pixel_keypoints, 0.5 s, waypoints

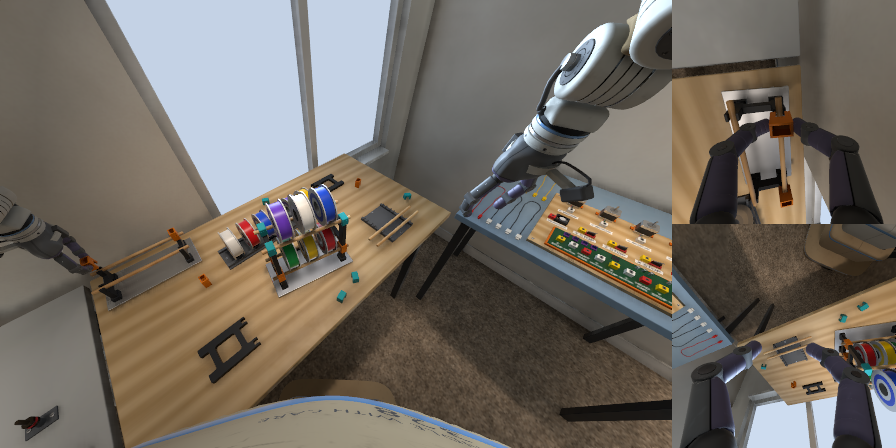R 284 -32 426, 1 53 85, -97 22 -13, 52, tips 0 -34 146, 0 34 147. L -661 98 590, -11 56 82, -63 -68 38, 19, tips 0 15 145, 0 -21 146. Base. Camera 1401, 0 -67 -74

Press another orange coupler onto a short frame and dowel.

R693400499664467500629480498t500500500i500500500 L210522514252551506254561516t500470483i500550465 B500500500
